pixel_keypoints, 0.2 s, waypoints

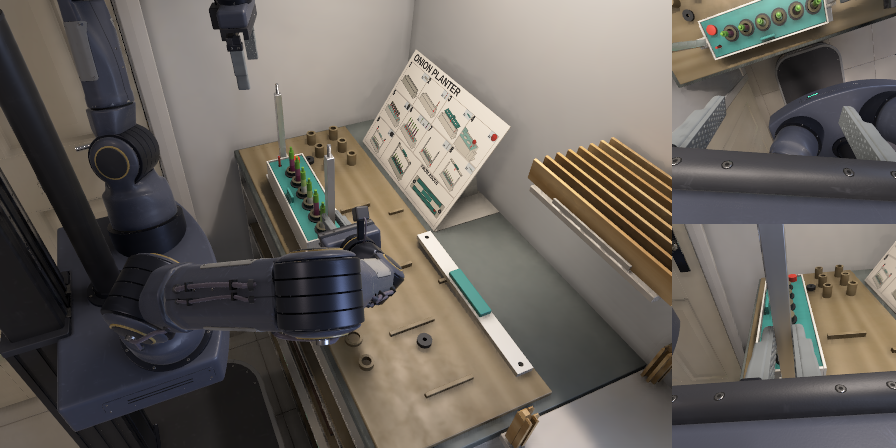R -8 -11 1026, -36 -47 81, 93 -26 26, 15. L -162 -289 917, 6 73 69, 0 69 -73, 110. Base. Camera 854, 0 -73 -69

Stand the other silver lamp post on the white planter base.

R518543511490500512500496508 L399165500407290500416242500 B500500500
